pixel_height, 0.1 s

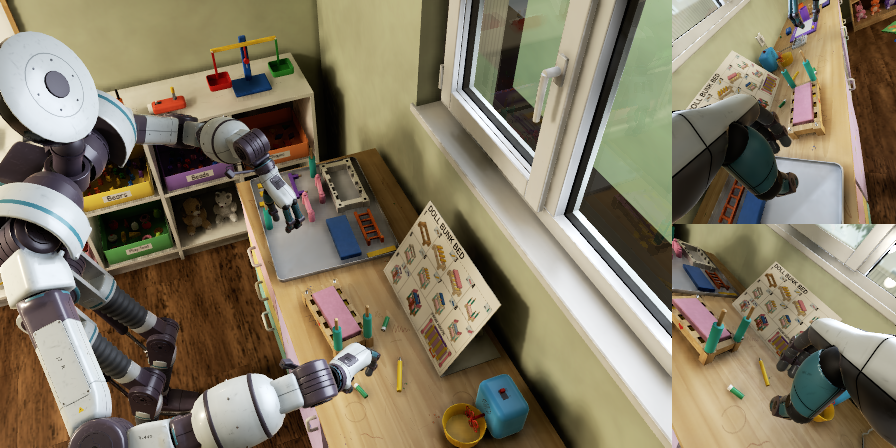R -12 1356 807, 12 98 14, 66 -18 73, 40, tips 22 27 153, 34 88 154, 9 88 154. L -223 1346 1347, 0 100 0, -77 0 64, 42, tips 21 -27 153, 34 -89 154, 9 -90 154. Base. Camera 1564, -3 71 70, 100 5 0

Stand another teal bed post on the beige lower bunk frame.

R356376209500500500499t500500500i500500500m500500500 L277212209500494501501t500500500m500500500 B500500500
